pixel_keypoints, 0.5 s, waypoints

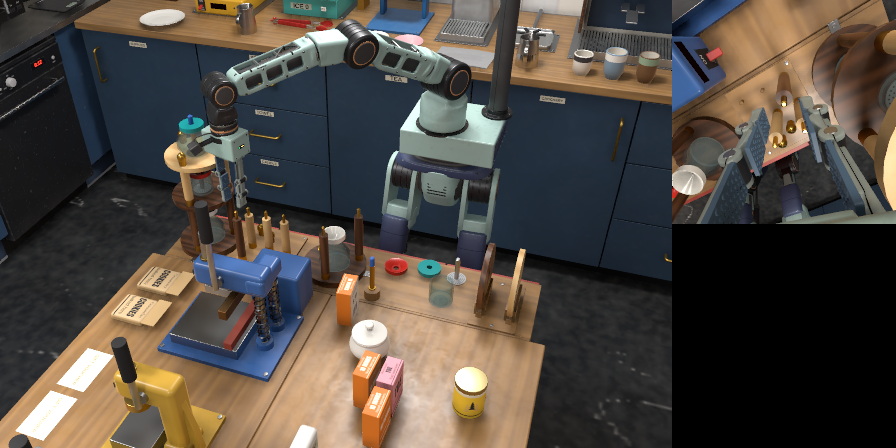R -250 -70 1701, 3 80 60, -81 -33 48, 36. Base. Camera 1172, -3 -80 -60

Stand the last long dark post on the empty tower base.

R396438531410502530393491529 B500500500
